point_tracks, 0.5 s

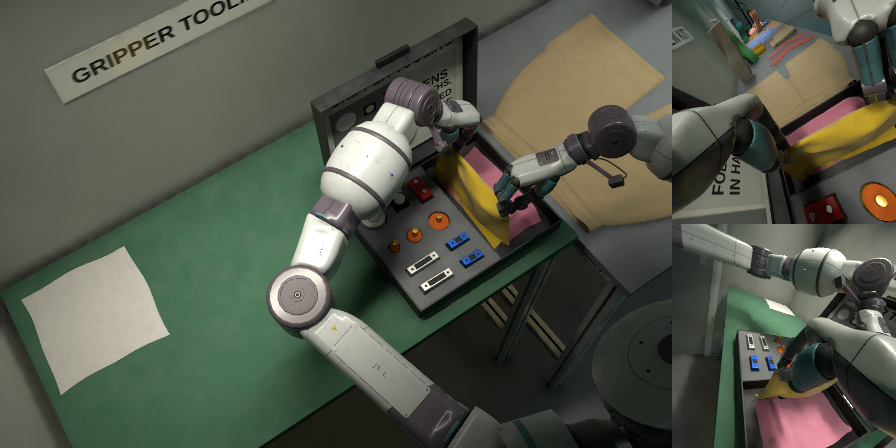R 370 -34 1564, -24 63 74, -97 -10 -23, 0, tips 23 61 149, 30 76 154, 6 59 152. L 263 -169 1651, 4 49 87, -83 49 -25, 0, tips 19 -46 154, 26 -63 155, 5 -59 154. Base. Camera 1490, -4 -49 -87
0: (536.1, 167.6, 1.476)
1: (515.5, 207.2, 1.567)
2: (506.8, 206.3, 1.562)
3: (0.023, 0.061, 0.149)
4: (0.030, 0.076, 0.154)
5: (0.006, 0.059, 0.152)
10: (459.3, 113.3, 1.546)
11: (449.8, 149.0, 1.648)
12: (457.0, 144.8, 1.653)
13: (0.019, -0.046, 0.154)
14: (0.026, -0.063, 0.155)
15: (0.005, -0.059, 0.154)
base: (0.000, 0.000, 0.000)

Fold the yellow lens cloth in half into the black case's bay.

0: (533.2, 169.9, 1.478)
1: (511.8, 209.9, 1.567)
2: (503.2, 208.8, 1.562)
3: (0.024, 0.071, 0.144)
4: (0.029, 0.066, 0.150)
5: (0.007, 0.057, 0.151)
10: (459.3, 113.6, 1.547)
11: (449.8, 149.3, 1.649)
12: (456.9, 145.1, 1.654)
13: (0.024, -0.071, 0.144)
14: (0.028, -0.045, 0.148)
15: (0.006, -0.053, 0.151)
